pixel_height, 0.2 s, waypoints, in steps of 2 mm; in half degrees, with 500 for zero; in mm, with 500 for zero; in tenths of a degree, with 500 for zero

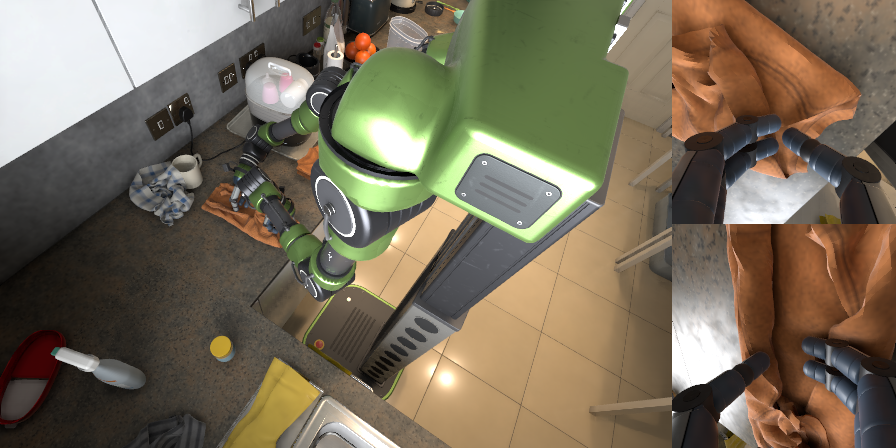R -247 966 675, -20 87 -45, 33 49 80, 28, tips 0 -21 145, 12 24 146, -12 24 145. L -104 966 590, -7 100 1, 100 7 -7, 2, tips 0 7 143, 12 -11 145, -12 -11 145. Base. Camera 1903, 7 84 54, 100 -9 0

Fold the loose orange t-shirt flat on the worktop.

R240205467499500500486t500498501i500498501m500498501 L279227468500500500526t500516503i500489502m500489502 B500501500
